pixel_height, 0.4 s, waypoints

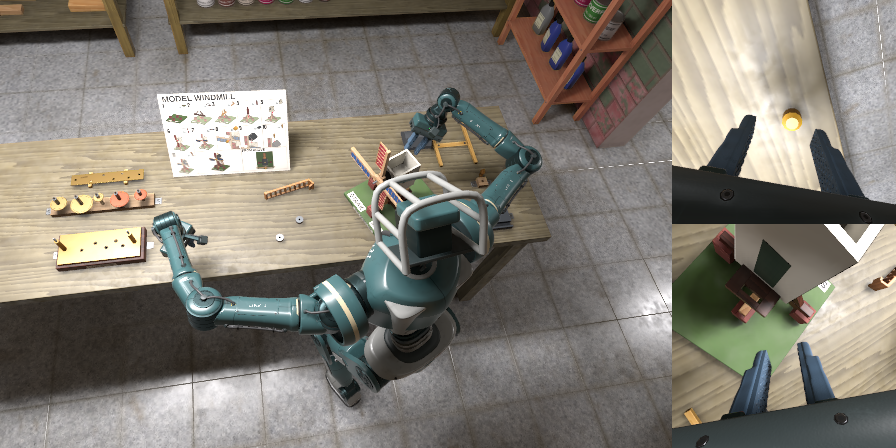R 350 1264 958, -36 90 -24, -93 -35 9, 28. L -374 1395 609, 4 100 2, -38 4 -93, 55. Base. Camera 1472, 6 88 46, 100 -7 0

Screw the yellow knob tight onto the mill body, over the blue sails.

R411148207 L181254072497499503500
